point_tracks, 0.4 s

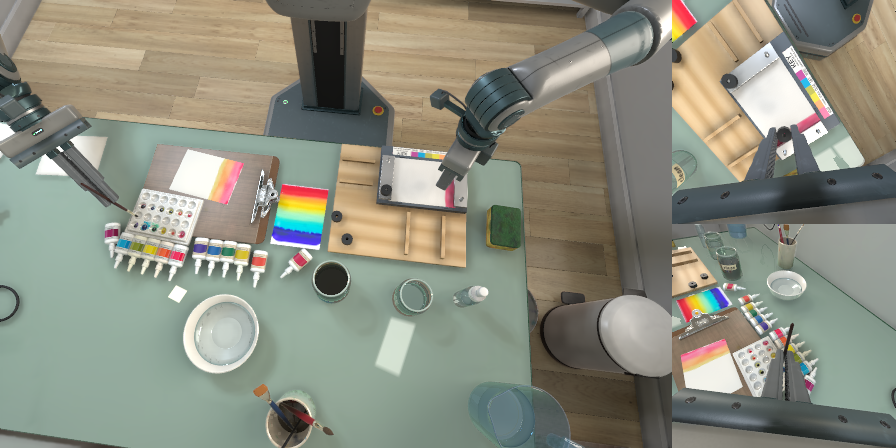R -450 -52 686, 43 74 52, -78 59 -19, 5. L 243 -101 762, 1 32 95, 55 -79 26, 24. Base. Camera 770, -1 -32 -95
0: (55.7, 144.9, 0.623)
1: (112.9, 193.1, 0.688)
2: (101.6, 200.3, 0.684)
10: (464.0, 148.4, 0.648)
11: (450.1, 169.5, 0.768)
12: (440.7, 184.8, 0.756)
base: (0.000, 0.000, 0.000)

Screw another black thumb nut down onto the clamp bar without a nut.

0: (55.8, 144.9, 0.623)
1: (111.9, 193.8, 0.688)
2: (102.7, 199.7, 0.684)
10: (486.7, 129.0, 0.669)
11: (463.5, 151.8, 0.789)
12: (466.6, 167.0, 0.777)
